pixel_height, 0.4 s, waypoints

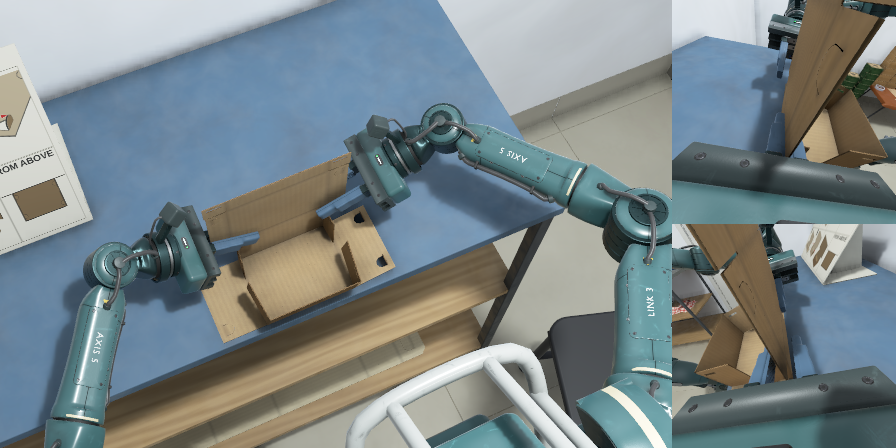R -12 1176 607, -85 38 -37, -42 -5 91, 23. L -117 1187 557, 83 38 41, 41 7 -91, 1. Base. Camera 1262, 1 90 44, 100 -1 0

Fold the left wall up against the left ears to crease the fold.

R309208077504500502500 L247234075500500500499
